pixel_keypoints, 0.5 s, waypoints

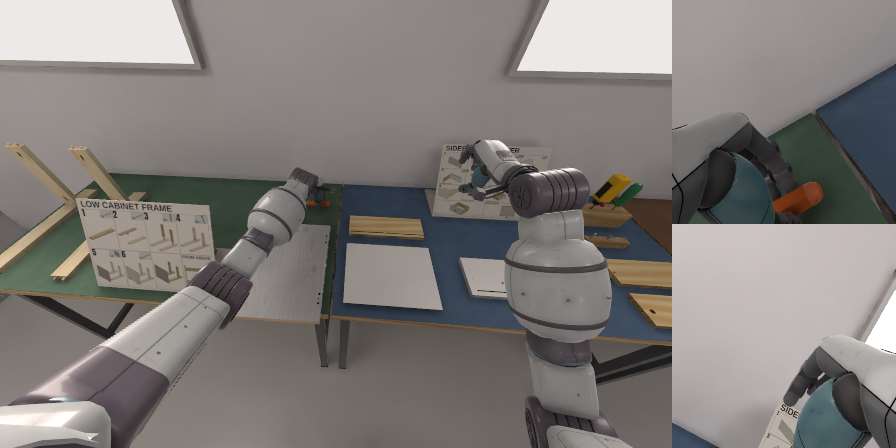R 354 -140 662, -3 14 99, 7 -99 14, 38, tips 22 18 153, 22 98 155, 9 54 93. L -73 -100 1064, 6 61 79, -4 80 -61, 21, tips 21 -34 154, 34 -74 155, 9 -76 154. Base. Head 2 46. Camera 1536, 0 -70 -72

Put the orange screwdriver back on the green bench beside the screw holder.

R656396499626436500626410499t500500500i500499500m500500501 L479439510482472514483465506t501476493i498511496m500510496 B500500500
